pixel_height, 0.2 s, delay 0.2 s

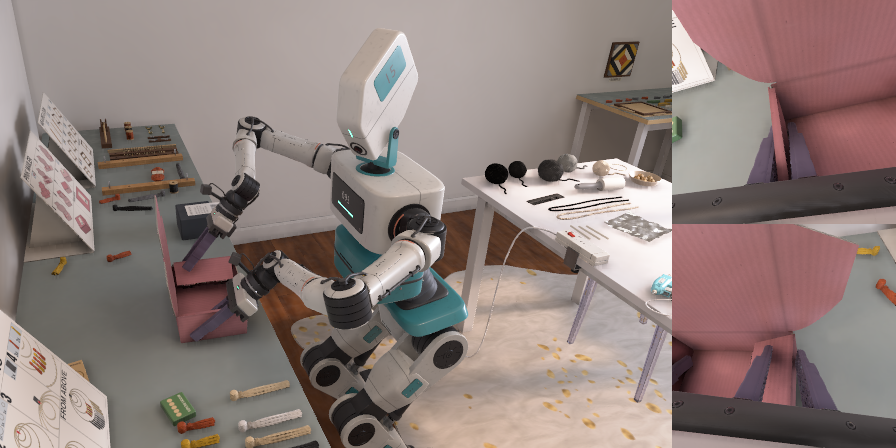R -365 821 1333, -58 75 -33, -25 22 94, 36. L -300 883 1118, -75 62 -22, -24 5 97, 13. Base. Camera 907, 2 46 89, 100 -4 0

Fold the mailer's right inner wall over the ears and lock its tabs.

R186271056522502527492 L195337009498501505499 B500500500
